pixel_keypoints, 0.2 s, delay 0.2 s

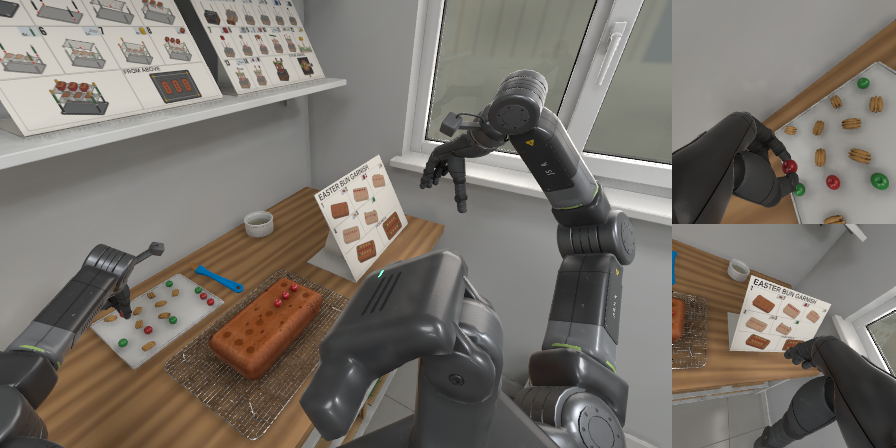R 217 -61 658, 0 85 52, -37 -48 80, 96, tips 15 -12 123, 21 106 124, 4 106 125, -13 107 122, -28 104 102. L -516 213 781, 0 86 52, 84 28 -46, 5, tips 15 -32 124, 16 -61 125, 7 -44 64, -10 -41 57, -21 -40 52. Base. Camera 679, 0 -86 -52

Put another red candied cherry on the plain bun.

R616367501 L306551472324613476320609472t501491497i501510497m500500499r500499499l500499499 B500500500
